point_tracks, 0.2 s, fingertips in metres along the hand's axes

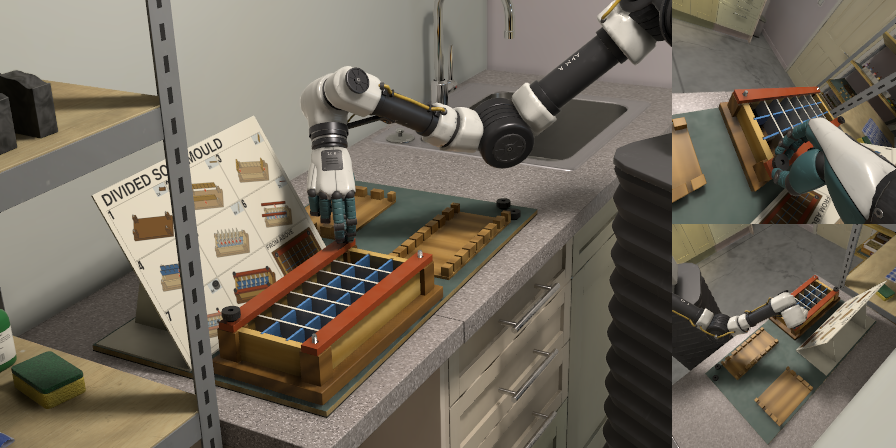R 14 12 1772, 5 92 39, 4 39 -92, 18, tips 15 30 124, 24 61 125, 6 64 125, -10 40 61, -21 40 56. Base. Camera 815, -6 -92 -39
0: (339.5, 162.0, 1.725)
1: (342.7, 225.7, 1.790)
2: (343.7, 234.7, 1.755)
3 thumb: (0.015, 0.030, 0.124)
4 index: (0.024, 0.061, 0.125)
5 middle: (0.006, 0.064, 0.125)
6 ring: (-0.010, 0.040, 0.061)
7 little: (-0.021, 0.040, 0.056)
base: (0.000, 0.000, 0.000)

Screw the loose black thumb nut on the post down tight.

0: (339.1, 163.6, 1.726)
1: (345.6, 229.0, 1.783)
2: (340.7, 234.4, 1.764)
3 thumb: (0.017, 0.049, 0.118)
4 index: (0.023, 0.055, 0.123)
5 middle: (0.006, 0.054, 0.121)
6 ring: (-0.010, 0.040, 0.059)
7 little: (-0.021, 0.040, 0.054)
